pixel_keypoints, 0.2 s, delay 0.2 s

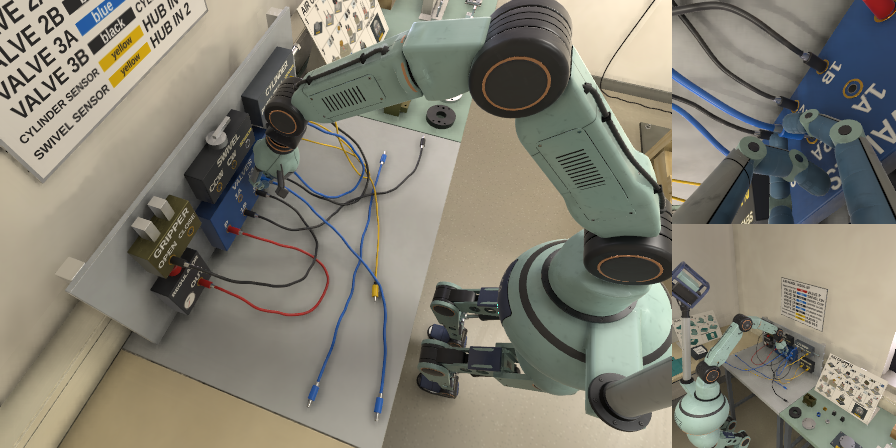R -153 -98 848, -31 39 87, -89 -44 -12, 18, tips 0 28 101, 11 1 143, -12 1 144. Base. Camera 787, 1 -51 -86

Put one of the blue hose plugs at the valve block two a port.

R437389504435438503422428503t500500500i480498489m521499488 B500500500
